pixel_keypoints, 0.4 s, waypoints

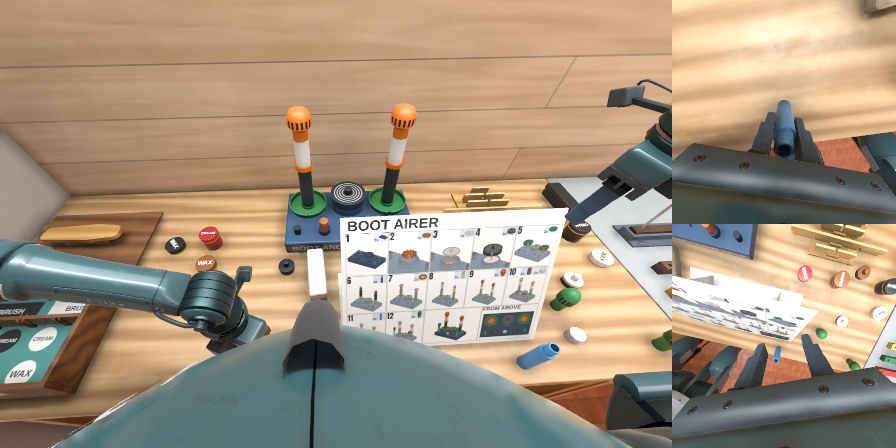R 388 -24 409, -7 56 83, 87 -37 32, 48. L -175 238 523, -1 65 76, 94 26 -22, 25. Base. Head -3 49. Camera 615, 0 -65 -76

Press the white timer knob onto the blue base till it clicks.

R867511595775581579810571545 L393645500420683502402672499 B500500500 E500500
